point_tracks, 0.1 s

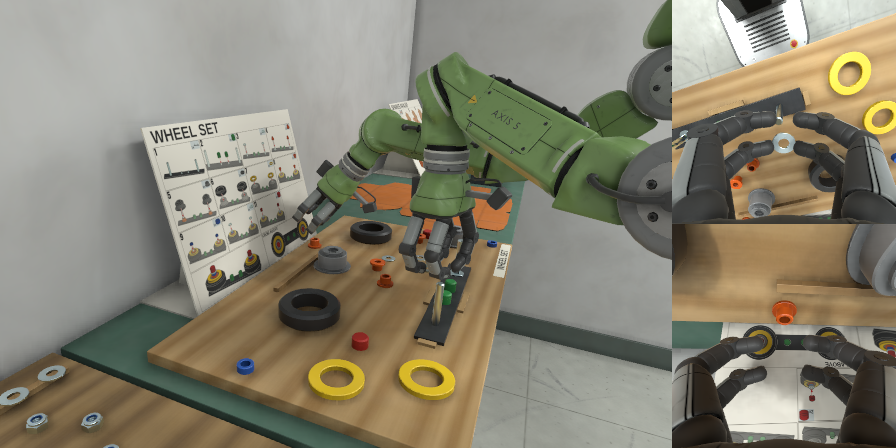R -61 -2 972, -59 68 43, -32 29 -90, 39, tips 18 -28 131, 18 27 130, -18 27 130, -18 -27 130. L 149 70 656, 0 96 28, -68 21 -70, 15, tips 18 16 131, 18 -15 130, -18 -18 132, -18 19 132. Base. Camera 387, 4 -94 -33
0: (339.9, 181.4, 0.920)
1: (311.8, 218.0, 0.999)
2: (301.4, 226.0, 0.946)
3: (0.018, -0.028, 0.131)
4: (0.018, 0.027, 0.130)
5: (-0.018, 0.027, 0.130)
6: (-0.018, -0.027, 0.130)
10: (443.0, 190.2, 0.622)
11: (431.2, 275.0, 0.644)
12: (443.9, 268.0, 0.668)
13: (0.018, 0.016, 0.131)
14: (0.018, -0.015, 0.130)
15: (-0.018, -0.018, 0.132)
16: (-0.018, 0.019, 0.132)
base: (0.000, 0.000, 0.000)

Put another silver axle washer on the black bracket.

0: (339.7, 186.6, 0.924)
1: (311.1, 221.9, 1.002)
2: (300.6, 230.1, 0.949)
5: (-0.018, 0.027, 0.131)
10: (451.3, 190.2, 0.621)
11: (439.9, 275.3, 0.643)
12: (452.9, 268.1, 0.668)
14: (0.018, -0.016, 0.131)
15: (-0.018, -0.010, 0.128)
16: (-0.018, 0.011, 0.128)
